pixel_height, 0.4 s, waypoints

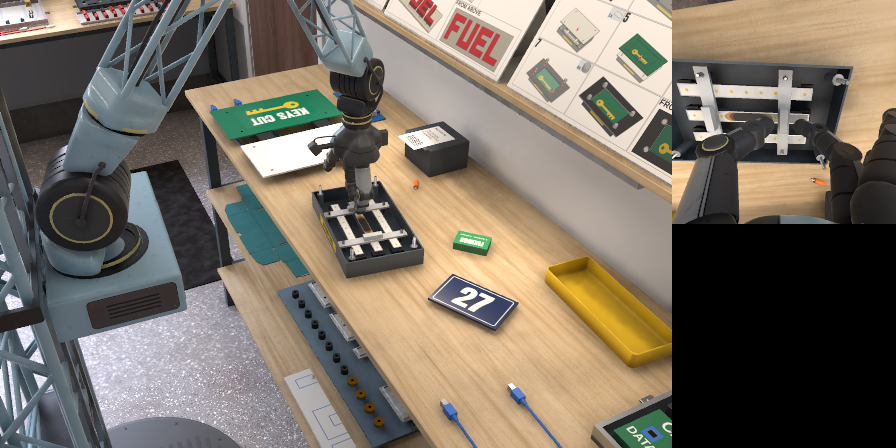R 30 811 1256, -1 100 0, -26 0 96, 26, tips 0 -26 176, 30 124 157, 0 24 178, -30 125 157. Camera 869, -1 57 82, 100 2 0

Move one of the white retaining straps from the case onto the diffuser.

R355201049500500500501t500500500m500500500r500500500
